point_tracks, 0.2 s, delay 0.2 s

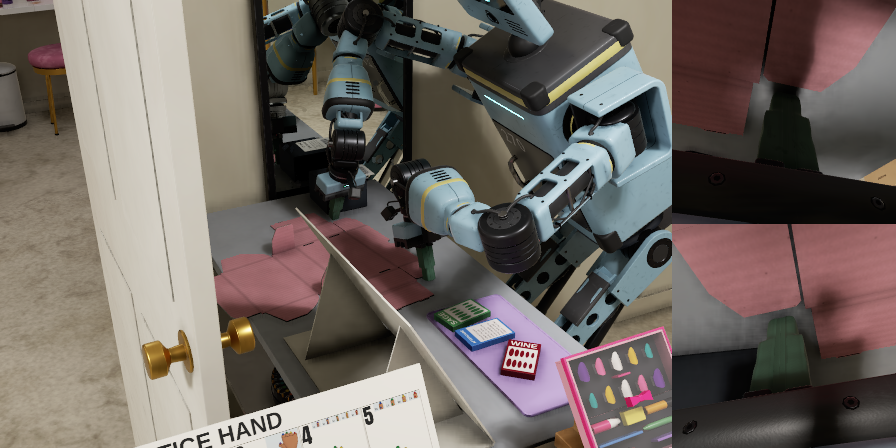R -4 -25 1991, -15 74 65, -84 25 -48, 0. L 194 106 1712, 19 96 20, 85 -26 47, 0. Base. Camera 875, -3 -90 -44
0: (341.0, 174.1, 1.913)
1: (336.8, 211.6, 1.996)
2: (329.9, 213.7, 1.986)
10: (418.2, 218.2, 1.688)
11: (431.4, 272.0, 1.717)
12: (423.9, 274.7, 1.707)
base: (0.000, 0.000, 0.000)

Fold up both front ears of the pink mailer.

0: (343.2, 175.6, 1.912)
1: (339.4, 213.3, 1.995)
2: (332.4, 215.4, 1.985)
10: (416.6, 218.1, 1.696)
11: (430.0, 271.7, 1.724)
12: (422.5, 274.4, 1.715)
